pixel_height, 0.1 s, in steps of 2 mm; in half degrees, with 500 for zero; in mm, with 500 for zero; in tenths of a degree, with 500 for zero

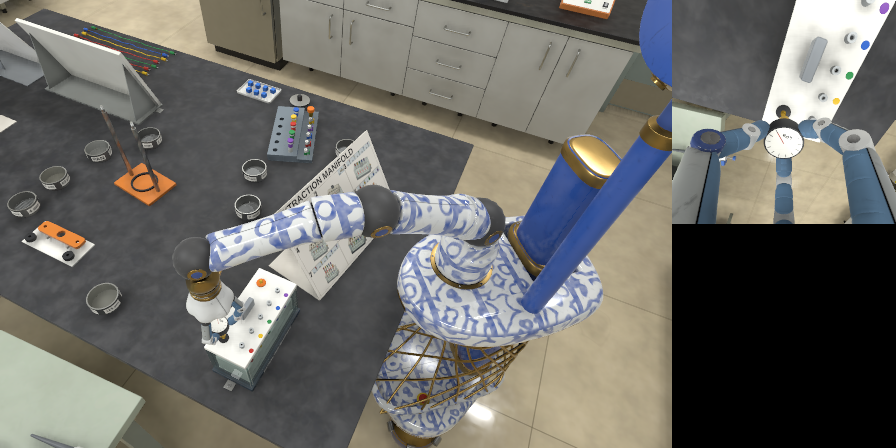R -221 900 439, -1 100 0, 80 1 -60, 35, tips 0 -25 146, 22 13 146, -23 13 146. Base. Camera 1924, 3 78 63, 100 -4 0

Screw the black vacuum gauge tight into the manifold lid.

R218323510500497500485t500516493i482487491m518488491 B500500500
